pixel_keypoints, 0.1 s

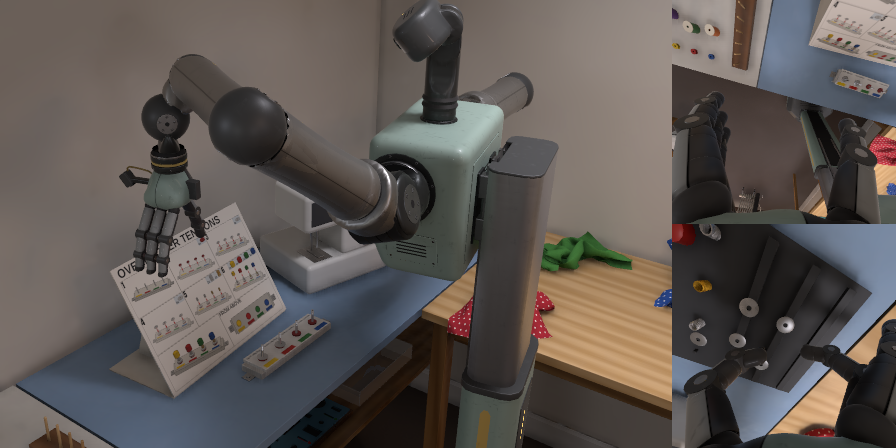R 369 -22 2346, -3 90 43, 100 5 -5, 35, tips 0 -27 129, 23 102 129, 0 25 131, -23 103 129. L -278 39 1345, -2 90 43, 40 -39 83, 126, tips 0 76 145, 23 -74 147, 0 -74 147, -23 -74 147. Base. Camera 1047, 2 -90 -43

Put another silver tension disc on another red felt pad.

R624442507612495507630496507t500500500i500500500m500501500r500500500 L335437500 B500500500
